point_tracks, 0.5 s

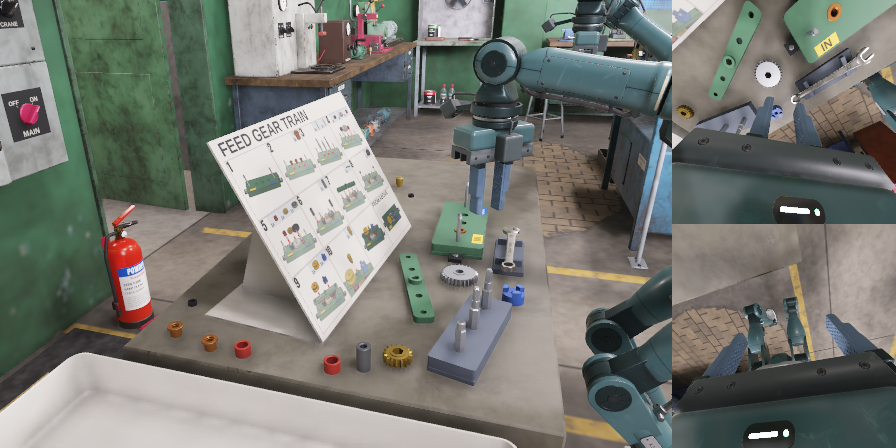R 571 -326 1226, 2 92 39, 35 -37 86, 110. L 231 -32 796, 2 92 39, 92 -17 35, 29. Base. Camera 1274, -2 -92 -39
0: (585.9, 30.2, 1.179)
1: (578.9, 88.6, 1.170)
2: (576.2, 80.7, 1.282)
10: (493.5, 124.3, 0.749)
11: (499.0, 199.9, 0.805)
12: (472.8, 204.9, 0.787)
base: (0.000, 0.000, 0.000)

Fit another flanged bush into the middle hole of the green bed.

10: (493.6, 124.3, 0.749)
11: (499.1, 199.9, 0.805)
12: (472.8, 205.0, 0.787)
base: (0.004, 0.067, -0.036)
